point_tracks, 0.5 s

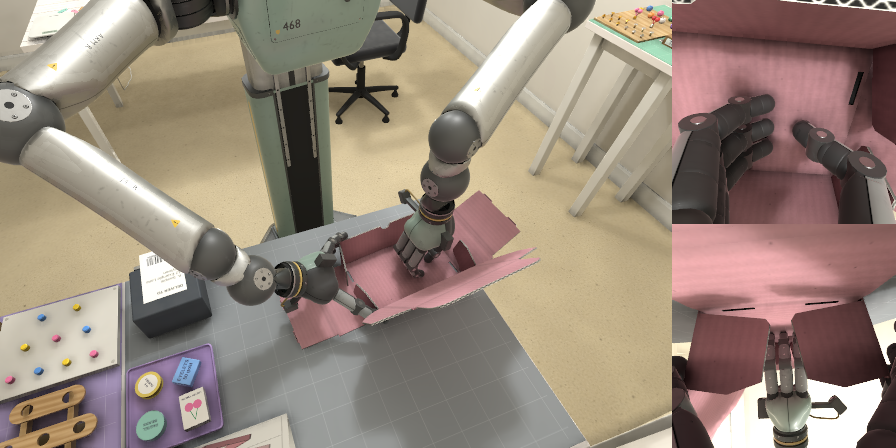R 47 104 744, 75 8 65, -43 -69 58, 126, tips 0 -92 134, 23 93 135, 0 93 135, -23 91 136. L 178 75 801, 1 64 77, 90 -34 27, 16, tips 0 17 143, 23 -17 145, 0 -16 145, -23 -17 145. Base. Camera 686, -2 -64 -77
0: (309.5, 278.0, 0.666)
1: (378.1, 308.0, 0.702)
2: (342.3, 249.3, 0.786)
3: (0.000, -0.092, 0.134)
4: (0.023, 0.093, 0.135)
5: (0.000, 0.093, 0.135)
6: (-0.023, 0.091, 0.136)
10: (431.2, 221.9, 0.709)
11: (428.1, 256.2, 0.806)
12: (413.6, 262.4, 0.796)
13: (0.000, 0.017, 0.143)
14: (0.023, -0.017, 0.145)
15: (0.000, -0.016, 0.145)
16: (-0.023, -0.017, 0.145)
base: (0.000, 0.000, 0.000)

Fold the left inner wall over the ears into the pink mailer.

0: (309.8, 279.2, 0.664)
1: (378.6, 309.2, 0.700)
2: (342.6, 250.1, 0.785)
3: (0.000, -0.082, 0.140)
4: (0.023, 0.085, 0.139)
5: (0.000, 0.086, 0.139)
6: (-0.023, 0.082, 0.141)
10: (440.9, 197.1, 0.661)
11: (439.2, 235.2, 0.760)
12: (417.0, 244.3, 0.746)
13: (0.000, 0.024, 0.144)
14: (0.023, -0.023, 0.146)
15: (0.000, -0.023, 0.146)
16: (-0.023, -0.023, 0.146)
